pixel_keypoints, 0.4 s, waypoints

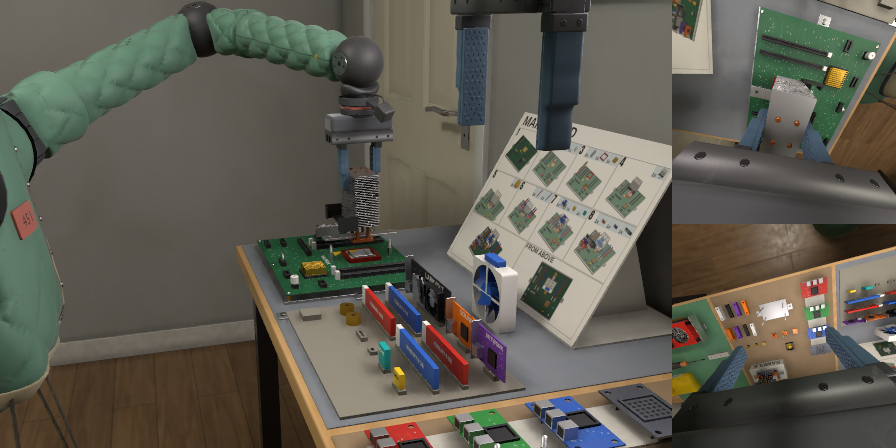R 124 -75 513, 2 96 28, -26 -26 93, 110. L 42 -75 1273, 2 96 28, -96 9 -25, 44. Base. Camera 435, -2 -96 -28

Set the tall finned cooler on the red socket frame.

R679108499 L522345502508447503536444501
